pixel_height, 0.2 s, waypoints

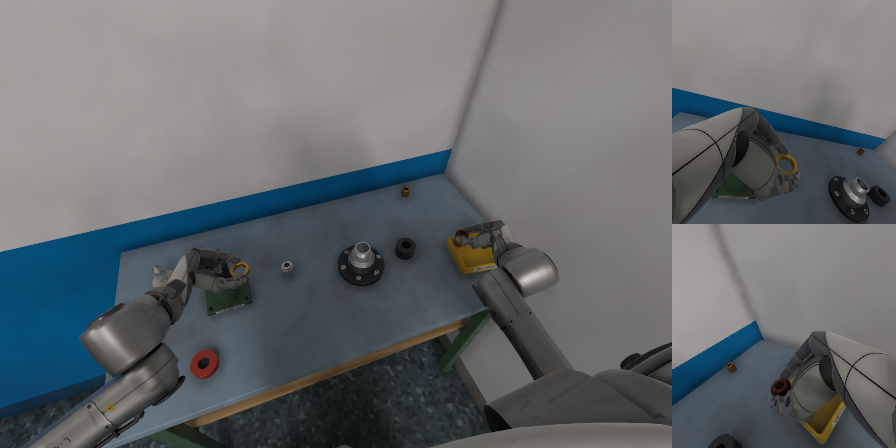R 336 630 528, -52 65 56, 73 1 68, 15, tips 15 28 134, 16 70 135, 7 48 68, -11 47 60. L -199 535 357, 70 59 41, 50 0 -86, 19, tips 14 -25 134, 16 -72 135, 7 -48 68, -11 -46 60. Base. Head -20 48. Camera 738, 0 75 67, 100 0 0

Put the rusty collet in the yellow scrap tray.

R487234097500514500486t502526492i504476491m500500501r500500500 L236268204500500500485t499478494i503521494m500500500r500500500 B500500500
